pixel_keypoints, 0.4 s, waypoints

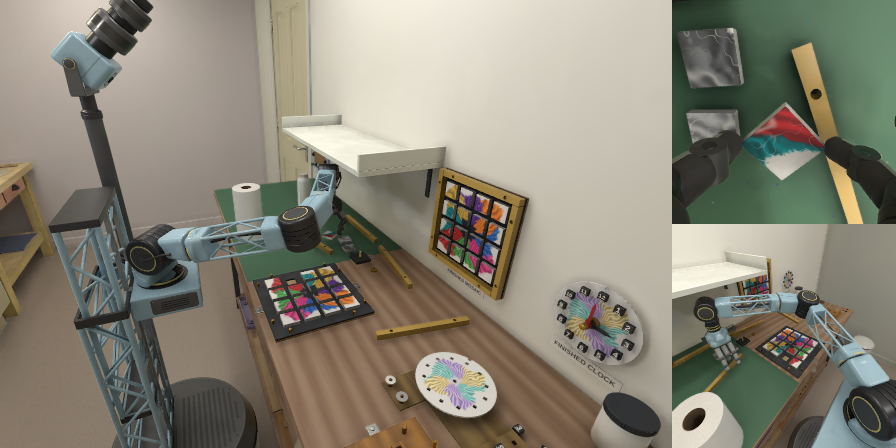R -31 36 1583, 0 90 43, -96 12 -25, 71, tips 0 -49 176, 30 101 174, 0 46 178, -30 101 173. Base. Camera 1734, 1 -91 -42

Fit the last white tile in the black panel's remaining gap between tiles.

R480488435490527431472527442t500505500i500499501m500492499r500496502 B500500500
